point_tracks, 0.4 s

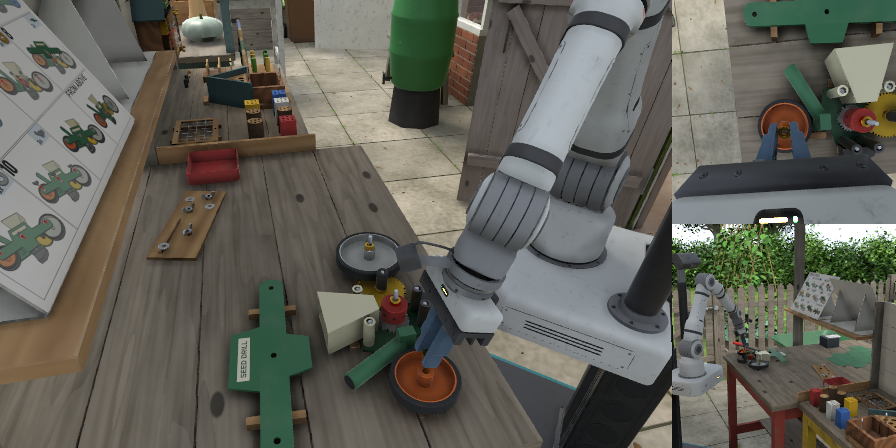R 124 170 592, -27 82 50, -21 -56 80, 17. Base. Camera 568, 0 -82 -57
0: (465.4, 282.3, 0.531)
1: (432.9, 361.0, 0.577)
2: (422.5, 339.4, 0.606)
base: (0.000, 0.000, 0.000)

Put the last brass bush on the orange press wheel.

0: (464.1, 288.6, 0.537)
1: (429.6, 360.9, 0.589)
2: (424.0, 349.1, 0.605)
